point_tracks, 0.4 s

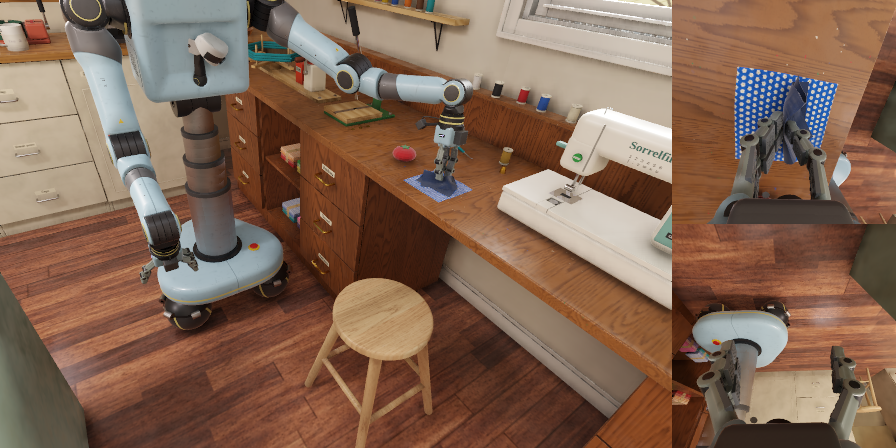R -452 132 1042, -27 54 80, -84 28 -47, 104. L 300 -134 1092, -5 90 43, -74 25 -62, 3. Camera 1295, 6 -81 -58
0: (165.1, 250.4, 0.946)
1: (191.9, 264.1, 1.071)
2: (144.3, 279.7, 1.013)
10: (447.9, 133.7, 1.040)
11: (437.9, 176.6, 1.085)
12: (442.6, 175.2, 1.099)

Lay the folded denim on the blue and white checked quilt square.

0: (165.0, 250.4, 0.946)
1: (191.8, 264.1, 1.071)
2: (144.3, 279.6, 1.013)
10: (451.7, 134.7, 1.055)
11: (440.3, 177.4, 1.096)
12: (447.4, 175.2, 1.118)
